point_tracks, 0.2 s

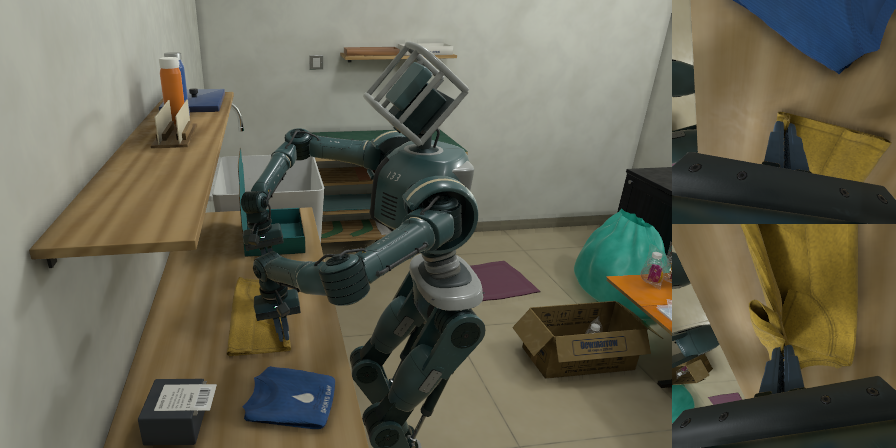R -198 123 1551, 16 89 43, -98 20 -5, 4. L -136 289 1336, 13 89 43, -98 17 -6, 4. Base. Camera 866, 0 -91 -42
0: (260.4, 228.7, 1.500)
1: (273.2, 263.1, 1.552)
2: (265.5, 264.7, 1.550)
10: (274.5, 295.7, 1.284)
11: (278.3, 335.0, 1.335)
12: (287.3, 333.3, 1.337)
base: (0.000, 0.000, 0.000)

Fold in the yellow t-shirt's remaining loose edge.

0: (253.0, 232.6, 1.500)
1: (268.7, 265.9, 1.552)
2: (260.5, 268.1, 1.552)
10: (271.1, 296.6, 1.285)
11: (277.0, 335.7, 1.336)
12: (284.6, 334.1, 1.337)
